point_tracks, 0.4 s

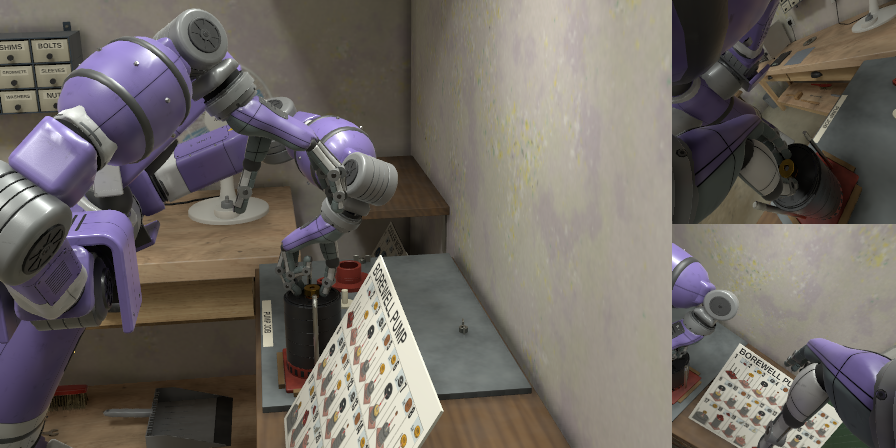R -59 -28 1037, 3 94 33, 99 -6 9, 96, tips 15 -12 123, 21 106 124, 4 106 125, -13 107 122. L -40 103 1358, 3 94 33, 93 9 -34, 28, tips 16 -25 124, 23 -68 125, 6 -68 125, -10 -41 60. Base. Camera 707, -3 -94 -33
0: (282.4, 104.6, 0.997)
1: (239.8, 203.2, 1.032)
2: (333.6, 198.0, 1.042)
3: (0.015, -0.012, 0.123)
4: (0.021, 0.106, 0.124)
5: (0.004, 0.106, 0.125)
6: (-0.013, 0.107, 0.122)
10: (307.4, 216.3, 1.319)
11: (323.9, 288.2, 1.350)
12: (296.5, 284.7, 1.367)
13: (0.016, -0.025, 0.124)
14: (0.023, -0.068, 0.125)
15: (0.006, -0.068, 0.125)
16: (-0.010, -0.041, 0.060)
base: (0.000, 0.000, 0.000)

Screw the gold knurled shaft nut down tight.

0: (282.8, 104.3, 0.997)
1: (240.1, 203.0, 1.032)
2: (333.9, 197.8, 1.042)
10: (308.4, 216.2, 1.319)
11: (323.9, 283.1, 1.370)
12: (297.2, 289.4, 1.348)
13: (0.015, -0.025, 0.124)
15: (0.006, -0.069, 0.125)
16: (-0.010, -0.041, 0.065)
